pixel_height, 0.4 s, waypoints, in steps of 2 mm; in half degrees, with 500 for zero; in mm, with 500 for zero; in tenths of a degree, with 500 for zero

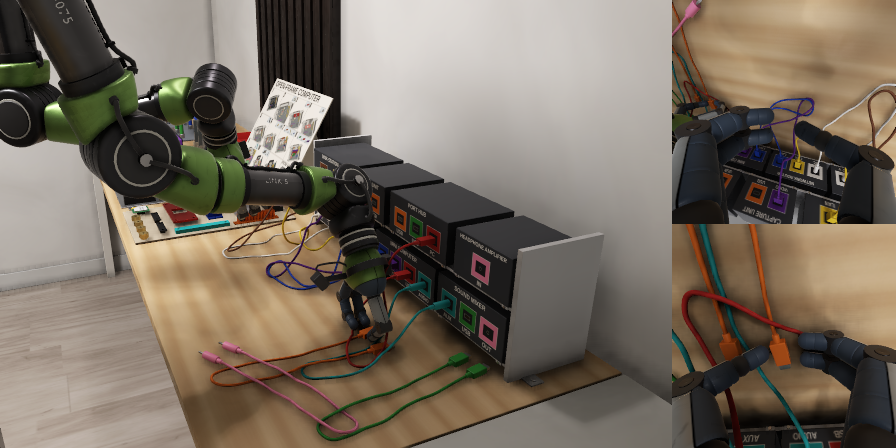R 48 525 867, 4 100 2, -41 0 91, 29, tips 0 -23 129, 12 22 129, -12 23 131. L -163 387 1046, 29 95 -14, -36 24 90, 20, tips 0 19 129, 12 -18 131, -12 -18 131. Base. Camera 1305, 0 36 93, 100 0 0

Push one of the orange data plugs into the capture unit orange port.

R364336389500500500475t500515493i500490498m500488495 L246216459500500500501t500500500i500500500m500500500 B500500500
